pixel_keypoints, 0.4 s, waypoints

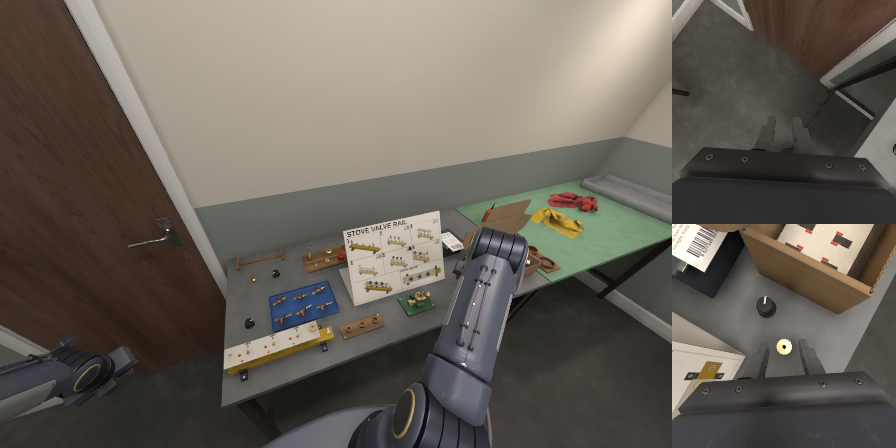R 530 229 919, 27 48 83, 79 38 -48, 42. L -554 392 576, -30 57 77, 64 -48 60, 24. Base. Head -20 39. Camera 798, 0 -78 -62

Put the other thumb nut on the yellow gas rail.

R631574524 L261721501 B500500500 E500500
